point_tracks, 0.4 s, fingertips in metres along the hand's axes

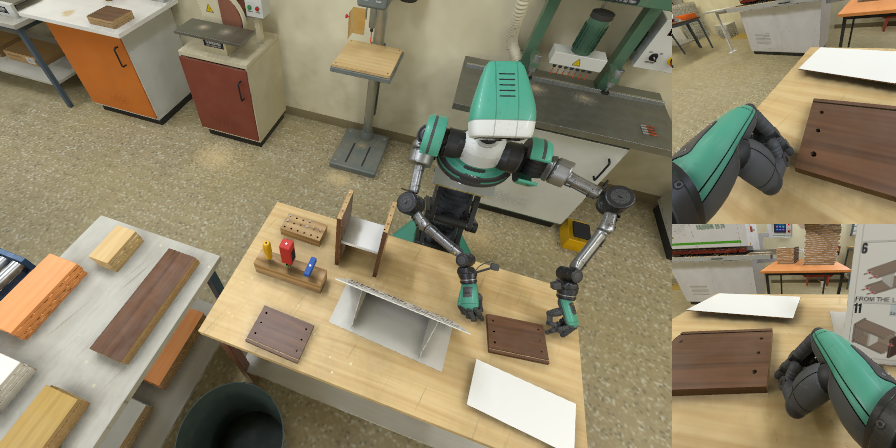R 537 350 1258, 48 81 33, -49 56 -67, 0, tips 21 44 80, 17 47 124, 6 44 74, -10 40 66, -22 39 60. L 773 392 1234, -42 73 53, -41 -68 61, 0, tips 21 -44 81, 18 -46 124, 6 -43 74, -10 -40 66, -22 -39 60. Base. Camera 1209, 3 -60 -80
0: (469.1, 293.3, 1.218)
1: (480.8, 315.5, 1.265)
2: (479.7, 319.5, 1.251)
3 thumb: (0.021, 0.044, 0.080)
4 index: (0.017, 0.047, 0.124)
5 middle: (0.006, 0.044, 0.074)
6 ring: (-0.010, 0.040, 0.066)
7 little: (-0.022, 0.039, 0.060)
10: (574.3, 311.2, 1.171)
11: (545.8, 328.5, 1.240)
12: (550.1, 333.3, 1.228)
13 thumb: (0.021, -0.044, 0.081)
14 index: (0.018, -0.046, 0.124)
15 middle: (0.006, -0.043, 0.074)
16 ring: (-0.010, -0.040, 0.066)
17 little: (-0.022, -0.039, 0.060)
base: (0.000, 0.000, 0.000)

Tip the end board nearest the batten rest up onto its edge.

0: (474.0, 294.6, 1.215)
1: (485.3, 316.6, 1.263)
2: (484.2, 320.7, 1.250)
4 index: (0.017, 0.048, 0.125)
7 little: (-0.022, 0.038, 0.060)
10: (569.3, 309.8, 1.170)
11: (540.9, 326.9, 1.241)
12: (545.2, 331.7, 1.229)
14 index: (0.017, -0.049, 0.125)
